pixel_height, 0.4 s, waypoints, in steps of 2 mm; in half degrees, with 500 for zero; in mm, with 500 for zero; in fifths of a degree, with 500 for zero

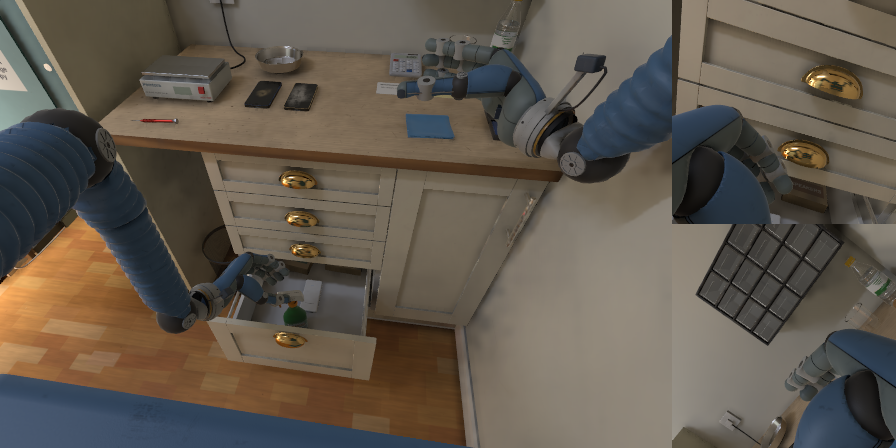R 161 265 648, -91 4 41, 41 -1 91, 154, tips 26 -17 196, 37 167 199, 7 168 200, -22 168 194. L -159 851 567, 72 68 15, 19 2 -98, 61, tips 27 -32 198, 37 -118 200, 7 -118 199, -22 -119 194. Head 8 46. Camera 1180, 0 72 69, 100 0 0

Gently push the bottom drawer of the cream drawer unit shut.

R423068457500500500500 L255343161505441487501t500500500i500500500m500500500r500500500
